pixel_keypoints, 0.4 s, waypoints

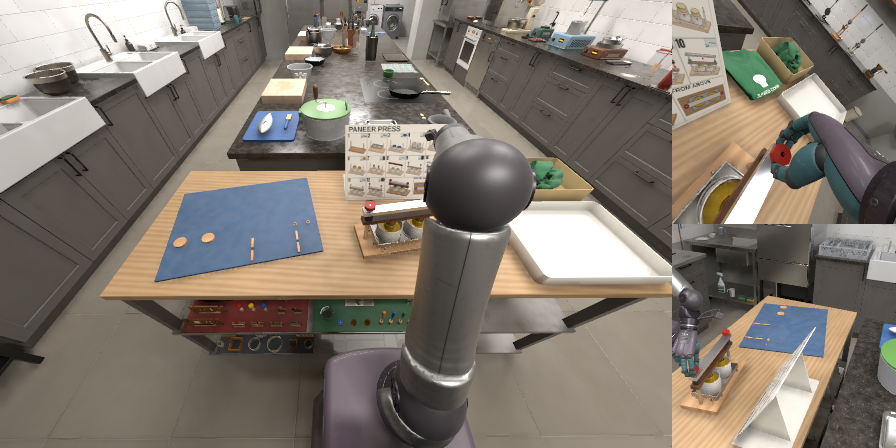R 372 -96 719, -2 67 75, 95 -23 23, 27, tips 15 25 124, 24 67 126, 6 68 126, -10 42 57, -22 41 52. Base. Head 0 48. Camera 1511, 0 -67 -74

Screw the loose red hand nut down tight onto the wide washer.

R630405500609451516619457484t501508498i499495498m500495498r499501499l500501499 B500500500
